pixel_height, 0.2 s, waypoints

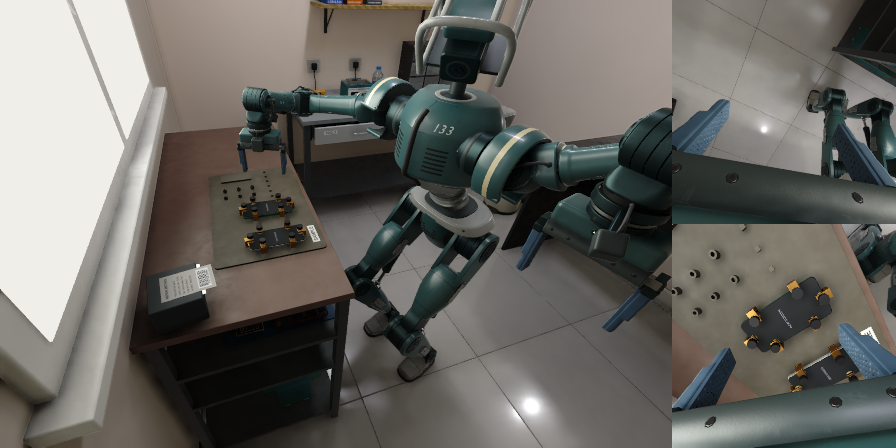R -202 493 883, 0 100 0, 100 0 -6, 110. L 328 331 288, 0 100 0, -54 0 84, 110. Base. Camera 649, 2 62 78, 100 -4 0

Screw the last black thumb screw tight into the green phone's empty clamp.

done
